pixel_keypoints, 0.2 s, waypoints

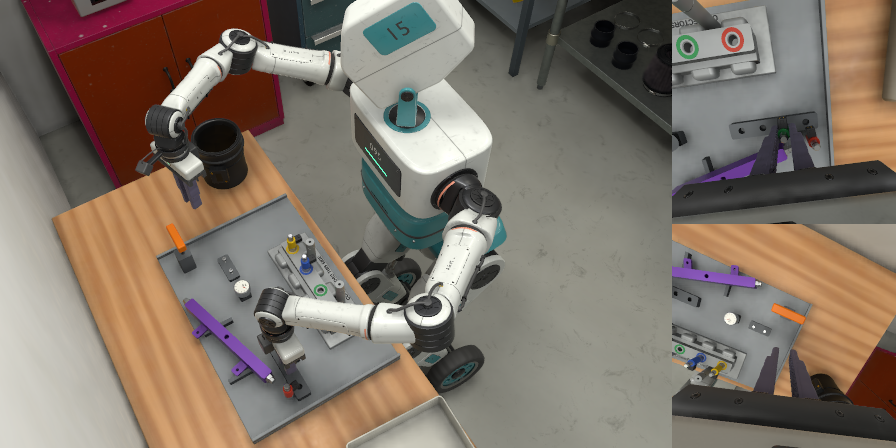R -337 -58 1593, 5 58 81, -72 -55 43, 19. L -108 309 1507, 5 58 81, 51 69 -52, 19. Base. Camera 1464, -5 -58 -81

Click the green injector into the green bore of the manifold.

R345412500 L443657479453702482447686479 B500500500
